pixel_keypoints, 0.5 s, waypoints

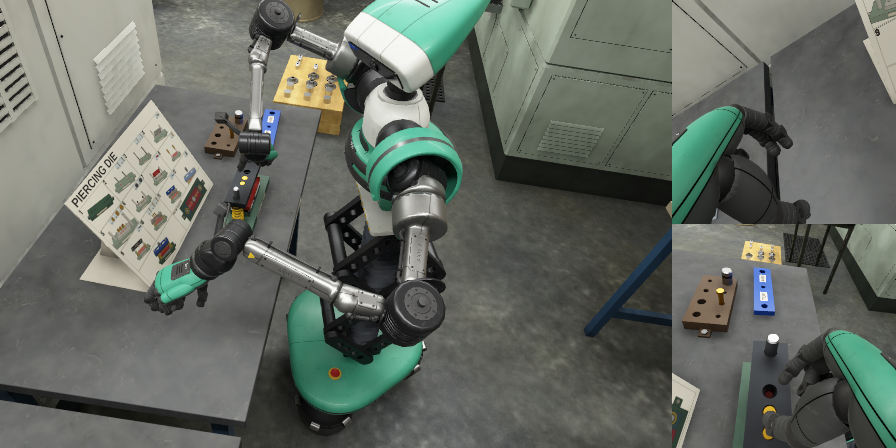R -242 -164 1295, -48 47 74, 43 -61 66, 17, tips 15 24 124, 15 70 125, 7 43 74, -10 40 66, -21 39 59. L -303 154 941, -11 70 71, 98 -2 18, 54, tips 15 -12 124, 24 -81 126, 6 -82 126, -10 -40 66, -21 -39 59. Base. Camera 1849, 11 -70 -70

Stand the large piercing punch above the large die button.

R416336493407398489414384494t500500500i500501500m500500500r500500500l500500499 L338557500367614501324617499t500501500i500500500m500500500r500500500l500500500 B500500500
